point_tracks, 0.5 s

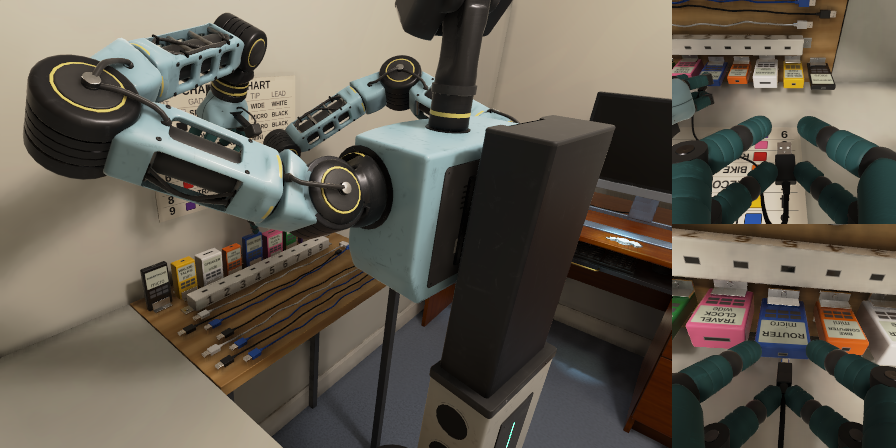R -199 -6 1048, -35 73 58, -58 32 -75, 29, tips 19 -23 131, 19 23 131, -19 7 130, -19 -8 131. L -227 -124 773, -35 70 62, -66 28 -69, 17, tips 19 17 131, 19 -16 131, -19 -12 130, -19 15 131. Base. Camera 579, 5 -91 -42
0: (269.1, 183.4, 0.979)
1: (263.6, 217.8, 1.067)
2: (249.7, 223.8, 1.030)
3: (0.019, -0.023, 0.131)
4: (0.019, 0.023, 0.131)
5: (-0.019, 0.007, 0.130)
6: (-0.019, -0.008, 0.131)
10: (225.5, 99.9, 0.699)
11: (205.1, 158.6, 0.760)
12: (222.1, 155.2, 0.786)
13: (0.019, 0.017, 0.131)
14: (0.019, -0.016, 0.131)
15: (-0.019, -0.012, 0.130)
16: (-0.019, 0.015, 0.131)
base: (0.000, 0.000, 0.000)

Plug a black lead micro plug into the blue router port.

0: (267.0, 187.6, 0.974)
1: (263.5, 219.9, 1.067)
2: (249.1, 226.8, 1.032)
5: (-0.019, -0.008, 0.123)
6: (-0.019, 0.008, 0.123)
10: (225.4, 99.7, 0.699)
11: (204.9, 158.5, 0.760)
12: (221.9, 155.1, 0.786)
13: (0.019, 0.016, 0.131)
15: (-0.019, 0.000, 0.125)
16: (-0.019, 0.002, 0.126)
